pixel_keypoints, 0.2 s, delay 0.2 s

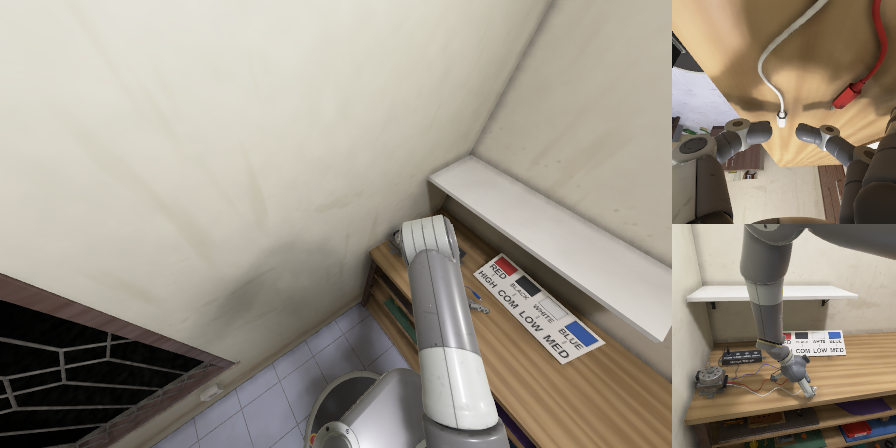R 473 397 874, 34 88 33, 86 -43 26, 26, tips 0 -26 158, 30 125 157, 0 24 160, -30 124 157. Base. Camera 955, 0 -62 -78

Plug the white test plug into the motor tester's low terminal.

R612618517614655519620648516t500499500i500499500m500500500r500500500 B500500500
